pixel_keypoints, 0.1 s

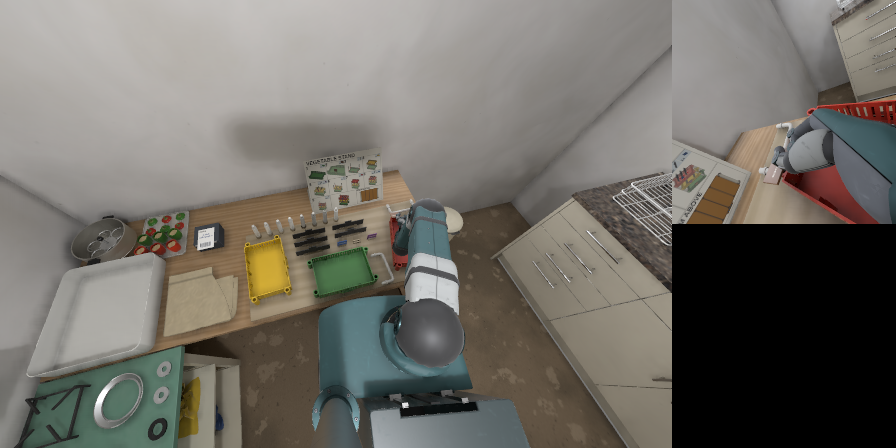R 314 -45 1180, -36 -57 73, 93 -13 35, 0, tips 22 53 116, 21 42 64, 5 42 111. Base. Head -4 58. Camera 1080, 0 -54 -84

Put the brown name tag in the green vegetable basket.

R574504477558485480562484481t499500500i500499500m500498501 B500500500
